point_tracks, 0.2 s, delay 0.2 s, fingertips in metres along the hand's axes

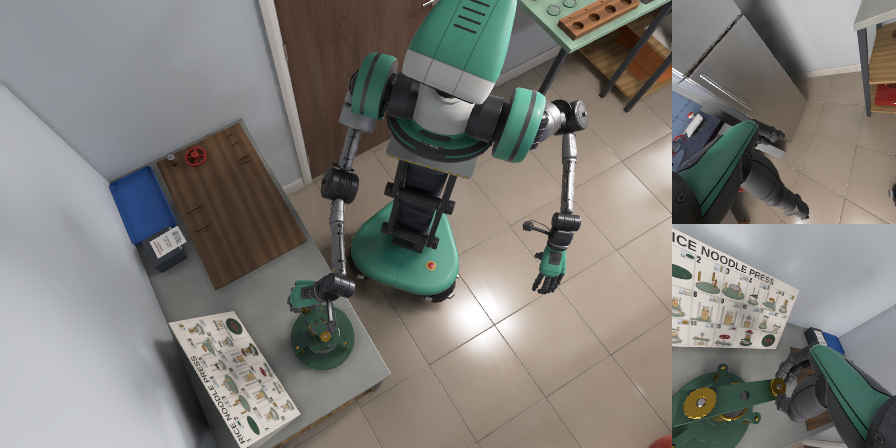R -88 243 1347, 4 38 92, -100 -2 5, 17, tips 10 31 123, 24 65 125, 6 62 124, -10 43 56, -22 42 51. L 660 160 1511, 5 37 93, 17 -92 36, 96, tips 15 12 123, 21 -101 126, 4 -106 126, -13 -107 122, -28 -104 102. Base. Camera 1609, -5 -39 -92
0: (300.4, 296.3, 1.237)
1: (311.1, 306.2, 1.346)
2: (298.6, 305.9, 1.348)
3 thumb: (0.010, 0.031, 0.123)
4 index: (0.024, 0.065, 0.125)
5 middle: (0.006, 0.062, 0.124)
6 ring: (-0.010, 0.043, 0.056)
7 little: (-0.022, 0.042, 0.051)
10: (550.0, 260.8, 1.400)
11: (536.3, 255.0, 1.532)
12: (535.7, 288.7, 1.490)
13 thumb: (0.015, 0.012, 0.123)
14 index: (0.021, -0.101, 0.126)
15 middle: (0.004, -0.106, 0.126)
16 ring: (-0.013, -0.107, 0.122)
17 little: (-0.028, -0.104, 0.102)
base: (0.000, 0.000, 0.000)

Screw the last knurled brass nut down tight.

0: (299.9, 297.0, 1.235)
1: (308.5, 306.2, 1.346)
2: (300.9, 306.9, 1.346)
3 thumb: (0.022, 0.047, 0.118)
4 index: (0.022, 0.056, 0.123)
5 middle: (0.006, 0.057, 0.123)
6 ring: (-0.010, 0.042, 0.056)
10: (549.8, 260.8, 1.400)
11: (536.2, 255.0, 1.532)
12: (535.6, 288.8, 1.490)
14 index: (0.021, -0.105, 0.125)
